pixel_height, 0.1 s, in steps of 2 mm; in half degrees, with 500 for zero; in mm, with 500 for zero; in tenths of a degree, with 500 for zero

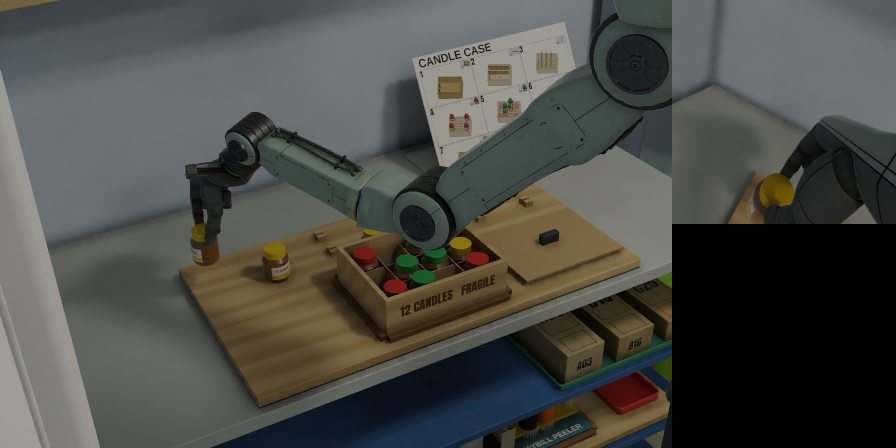R -282 885 1394, -19 98 -8, -44 -1 90, 19, tips 19 30 148, 20 83 149, 8 52 81, -13 49 72. Base. Camera 1860, -2 54 84, 100 5 0

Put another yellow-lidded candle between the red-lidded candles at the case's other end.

R219215501499494499485t501514497i502487497m500500496r500501497 B500500500
